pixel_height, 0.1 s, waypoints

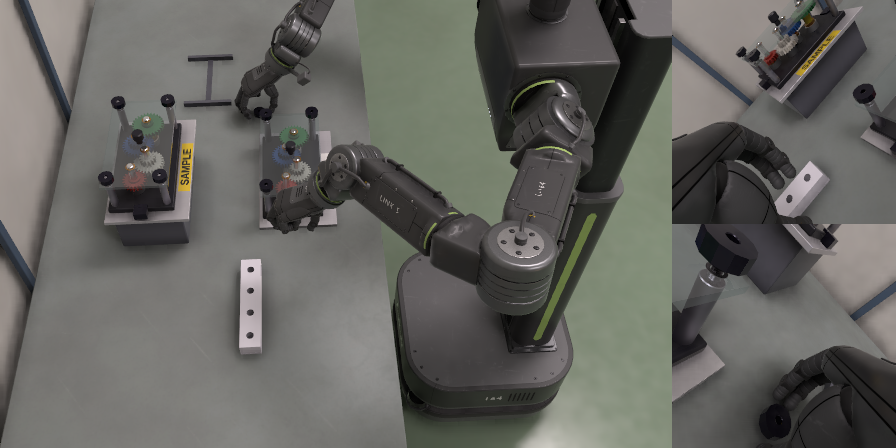R -163 1159 1172, 0 100 0, -97 0 -23, 37, tips 12 15 104, 20 64 106, 5 64 105, -8 34 55, -18 33 50. L -63 1020 761, 0 100 0, 99 0 -12, 32, tips 13 -17 105, 20 -61 105, 5 -61 105, -9 -34 55, -18 -33 50. Base. Camera 1173, 0 80 60, 100 0 0

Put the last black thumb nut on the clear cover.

R259110014500500499494t500505500i500494500m500495500r500500500l500500499 L296224153500500500499t500500500i500500500m500500500l500500500 B500500500
